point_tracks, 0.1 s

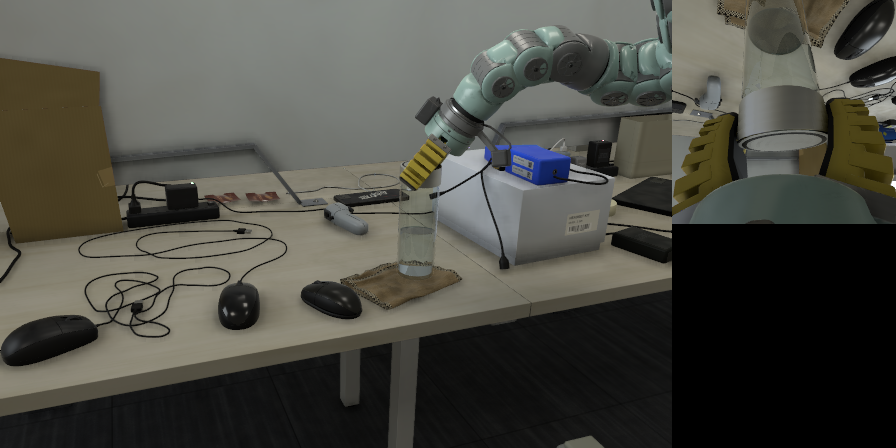R 129 -80 942, -52 69 50, -39 33 -86, 60. Camera 437, 0 -94 -35
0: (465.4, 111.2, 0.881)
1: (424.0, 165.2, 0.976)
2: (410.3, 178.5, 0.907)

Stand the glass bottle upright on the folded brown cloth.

0: (465.3, 117.1, 0.884)
1: (423.2, 171.2, 0.974)
2: (411.4, 182.9, 0.915)
